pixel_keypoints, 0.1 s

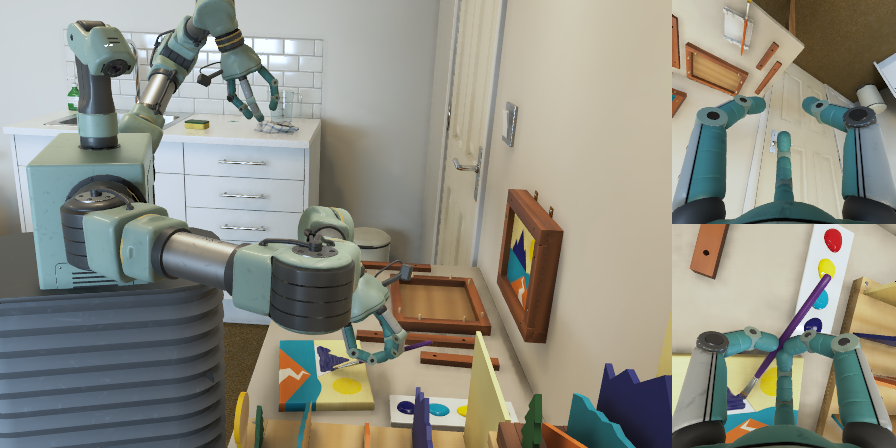R 89 221 1027, 45 88 14, -29 29 -91, 4, tips 0 -15 132, 7 4 131, -6 4 132. L -171 -253 1394, 33 83 45, -85 5 53, 47, tips 0 32 147, 27 -16 146, -27 -16 146. Base. Camera 593, 4 -95 -31

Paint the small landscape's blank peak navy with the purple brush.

R513607491547698489545706493t500503498i497497498m503497497 L402255500413334499434327501t500500500i500500500m500500500 B500500500
